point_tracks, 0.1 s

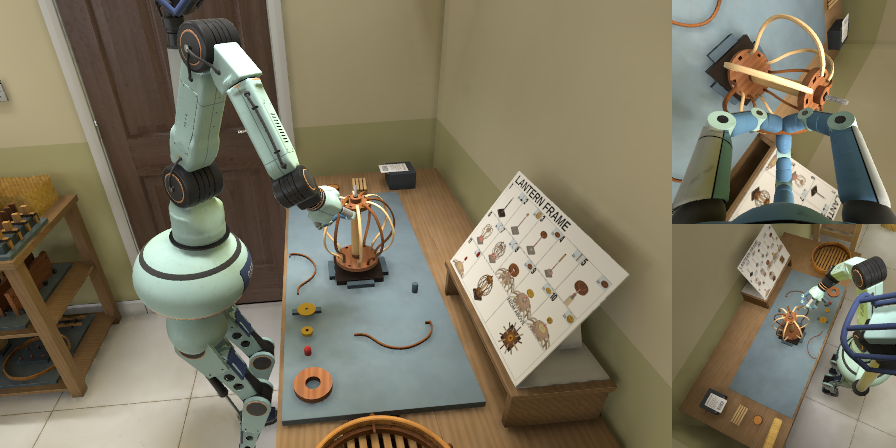R 8 -25 1166, 39 21 90, 69 -72 -12, 4, tips 0 -9 131, 6 2 131, -13 7 132. Base. Camera 851, -5 -85 -52
0: (319.2, 201.7, 1.058)
1: (335.0, 216.8, 1.168)
2: (341.4, 210.1, 1.165)
3: (0.000, -0.009, 0.131)
4: (0.006, 0.002, 0.131)
5: (-0.013, 0.007, 0.132)
base: (0.000, 0.000, 0.000)

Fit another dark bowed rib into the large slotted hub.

0: (319.2, 201.5, 1.059)
1: (335.6, 216.0, 1.168)
2: (340.8, 210.5, 1.165)
3: (0.000, -0.006, 0.129)
4: (-0.003, 0.003, 0.127)
5: (-0.002, 0.001, 0.125)
